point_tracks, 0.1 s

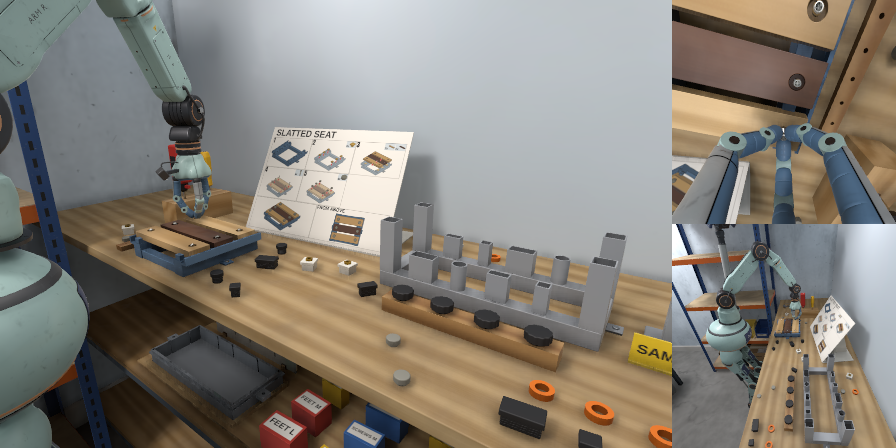R -358 -30 1047, 1 95 30, -57 -24 79, 5, tips 0 -11 146, 8 5 146, -10 5 146. Base. Camera 354, -2 -95 -30
0: (189.5, 164.5, 1.011)
1: (196.6, 212.3, 1.037)
2: (193.7, 210.2, 1.056)
3: (0.000, -0.011, 0.146)
4: (0.008, 0.005, 0.146)
5: (-0.010, 0.005, 0.146)
base: (0.000, 0.000, 0.000)

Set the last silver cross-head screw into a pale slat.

0: (189.5, 164.5, 1.010)
1: (196.8, 212.4, 1.035)
2: (193.5, 210.0, 1.058)
3: (0.000, -0.013, 0.146)
4: (0.010, 0.006, 0.146)
5: (-0.012, 0.006, 0.146)
